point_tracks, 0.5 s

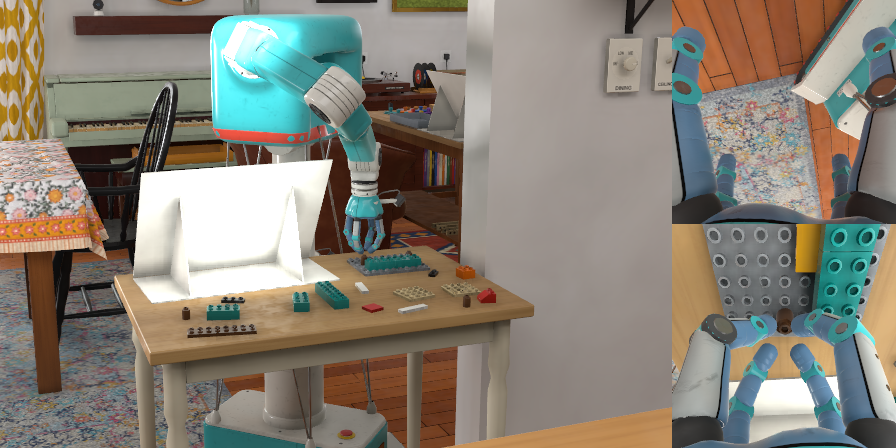R 65 54 2161, 0 97 24, -45 21 -87, 20, tips 0 -17 123, 17 0 123, 0 16 123, -17 0 123. L -95 209 2860, 5 98 17, 80 6 -59, 126, tips 0 73 123, 73 0 123, 0 -73 123, -73 0 123. Base. Camera 1339, 0 -97 -23
0: (363.4, 195.8, 2.132)
1: (366.6, 244.4, 2.178)
2: (359.3, 248.5, 2.143)
3: (0.000, -0.017, 0.123)
4: (0.017, 0.000, 0.123)
5: (0.000, 0.016, 0.123)
6: (-0.017, 0.000, 0.123)
10: (301.8, 252.9, 2.840)
11: (323.1, 293.7, 2.817)
12: (285.8, 288.8, 2.904)
13: (0.000, 0.073, 0.123)
14: (0.073, 0.000, 0.123)
15: (0.000, -0.073, 0.123)
16: (-0.073, 0.000, 0.123)
base: (0.000, 0.000, 0.000)

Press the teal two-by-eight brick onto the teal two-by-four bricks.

0: (364.4, 190.0, 2.120)
1: (368.8, 238.4, 2.172)
2: (359.0, 243.7, 2.126)
3: (0.000, -0.026, 0.123)
4: (0.026, 0.000, 0.123)
5: (0.000, 0.026, 0.123)
6: (-0.026, 0.000, 0.123)
10: (301.7, 252.9, 2.839)
11: (323.0, 293.7, 2.817)
12: (285.7, 288.7, 2.903)
